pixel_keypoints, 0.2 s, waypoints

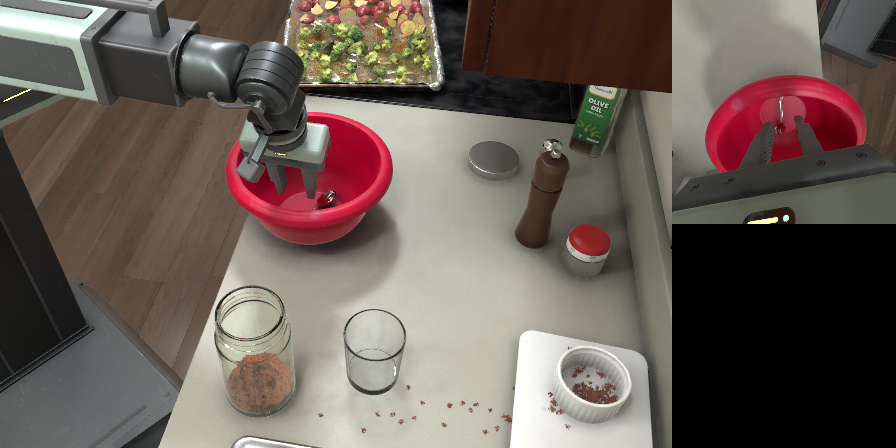R -58 -57 1029, 7 43 90, -97 -17 16, 34. Camera 821, 0 -69 -72

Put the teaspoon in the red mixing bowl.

R448351480478426481442417481
